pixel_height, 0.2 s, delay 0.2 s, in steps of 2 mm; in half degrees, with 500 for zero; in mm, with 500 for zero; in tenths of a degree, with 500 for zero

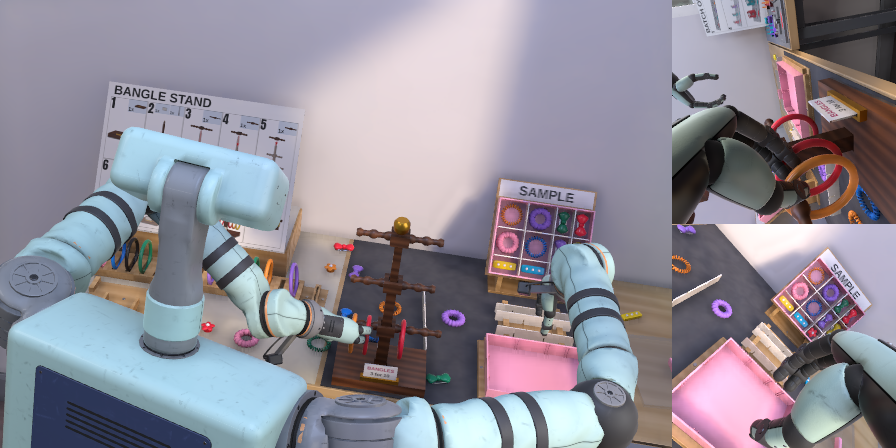R 432 868 1117, 0 100 0, 14 0 99, 38, tips 12 14 104, 18 65 106, 3 65 105. L 115 962 1161, 30 60 74, -95 11 30, 12, tips 12 -27 104, 18 -51 106, 3 -51 106. Base. Camera 1801, 5 53 84, 100 -9 0

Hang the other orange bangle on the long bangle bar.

R543319467500500500501t500500500i500500500m500500500 L350331420500500500501t500500500i500500500m500500500 B500500500
